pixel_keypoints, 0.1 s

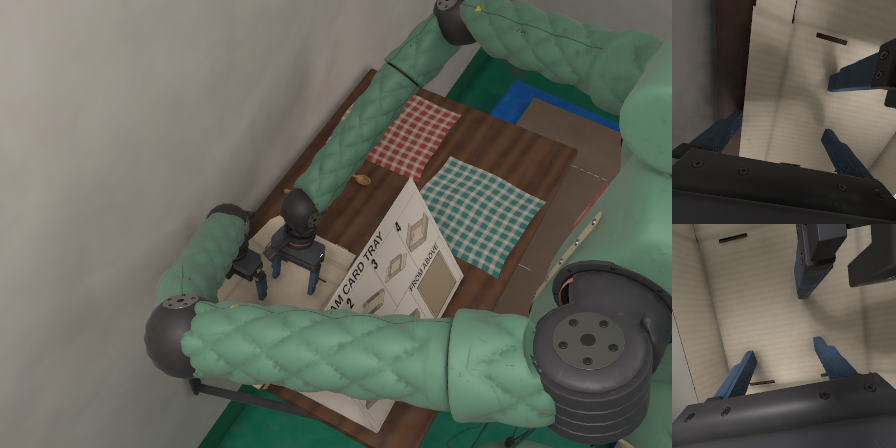R -94 126 1789, -12 75 65, -88 -38 29, 80. L -211 128 1773, 3 61 79, 85 41 -34, 110. Base. Camera 1534, -1 -59 -81

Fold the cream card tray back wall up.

R462526504478600503436570504 L400536494432603494385565495 B500500500
